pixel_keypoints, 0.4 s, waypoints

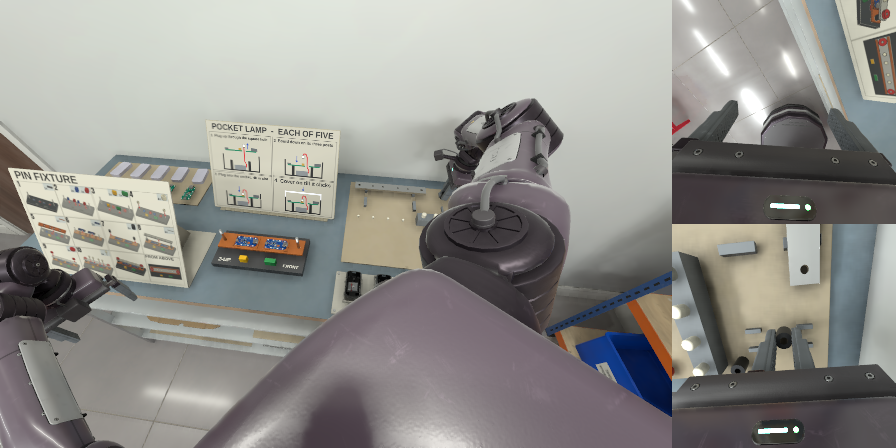R 377 -103 891, -12 60 79, 13 -78 61, 18. L -517 203 570, 0 62 79, 65 -60 47, 110. Base. Head -49 52. Camera 681, 0 -62 -79

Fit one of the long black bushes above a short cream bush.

R584413428571458442570452431 L222602499298603499235670500 B500500500
